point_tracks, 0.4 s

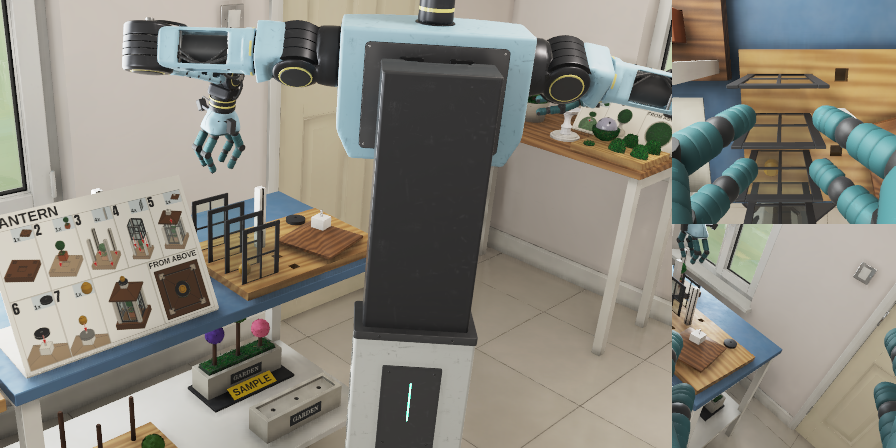R 486 -317 1846, -94 -6 33, 27 -73 63, 112, tips 19 -66 131, 19 66 131, -19 66 131, -19 -66 131. L -275 -144 1845, -15 85 50, 74 -24 62, 32, tips 19 24 131, 19 -24 131, -19 -24 131, -19 24 131. Base. Camera 879, 5 -91 -41
0: (598.5, 86.8, 1.806)
1: (541.1, 104.5, 1.805)
2: (547.1, 69.1, 1.887)
3: (0.019, -0.066, 0.131)
4: (0.019, 0.066, 0.131)
5: (-0.019, 0.066, 0.131)
6: (-0.019, -0.066, 0.131)
10: (220.5, 113.3, 1.785)
11: (225.7, 158.8, 1.861)
12: (207.2, 163.0, 1.829)
13: (0.019, 0.024, 0.131)
14: (0.019, -0.024, 0.131)
15: (-0.019, -0.024, 0.131)
16: (-0.019, 0.024, 0.131)
base: (0.000, 0.000, 0.000)

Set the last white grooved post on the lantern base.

0: (598.5, 86.9, 1.806)
1: (541.1, 104.5, 1.805)
2: (547.2, 69.1, 1.887)
10: (255.5, 120.8, 1.848)
11: (262.3, 166.6, 1.916)
12: (245.0, 170.8, 1.883)
13: (0.019, 0.023, 0.131)
14: (0.019, -0.023, 0.131)
